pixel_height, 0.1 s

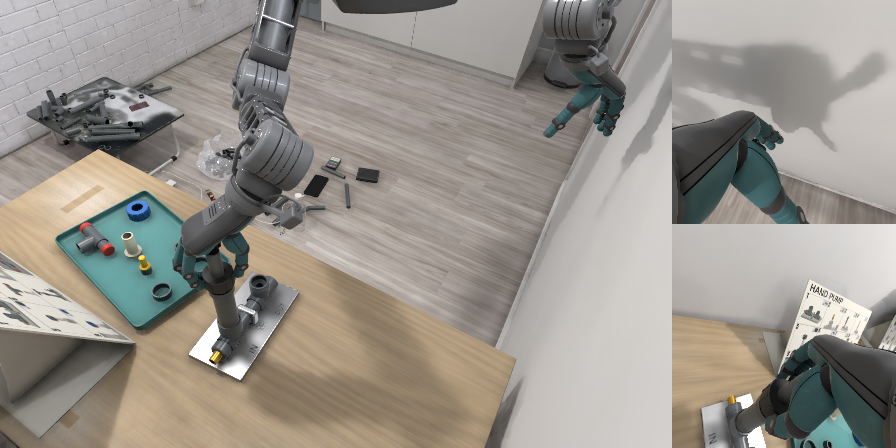R -154 569 444, 0 100 1, -95 0 -31, 43, tips 16 17 125, 24 74 125, 6 75 125, -10 42 57. L 449 450 694, -6 100 1, -97 -6 -23, 96, tips 15 12 123, 21 -106 124, 4 -106 125, -13 -107 122. Base. Camera 766, 3 71 70, 100 -5 0

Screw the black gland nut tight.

R217273197500483500511t499493500i500508500m500507500r500499502 L578129317 B500500500
